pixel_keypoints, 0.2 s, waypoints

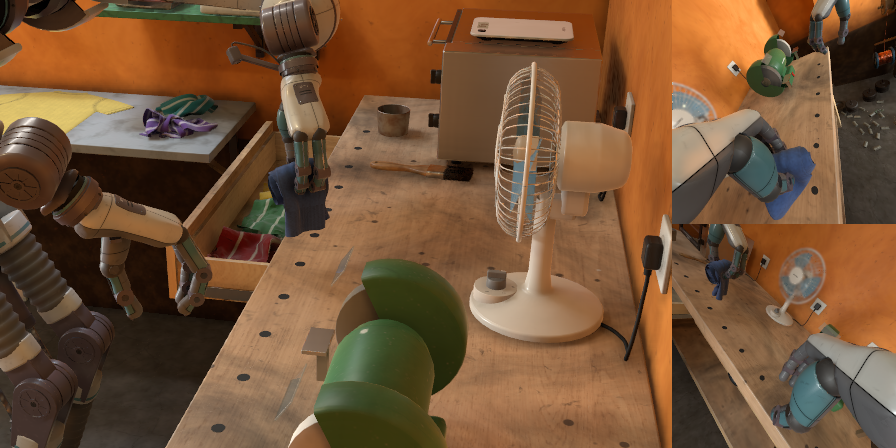R -231 99 1246, 8 90 44, 97 -18 19, 43, tips 21 26 153, 30 90 155, 6 90 155. L -58 -77 1596, -3 87 49, -38 -46 80, 18, tips 22 -40 152, 30 -79 154, 6 -78 154. Base. Camera 1614, 1 -91 -42

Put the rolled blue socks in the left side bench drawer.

R308488500296618500348604500t500500500i500500500m500499500 L467306551463398546469405554t500497499i500502500m500501500 B500501500
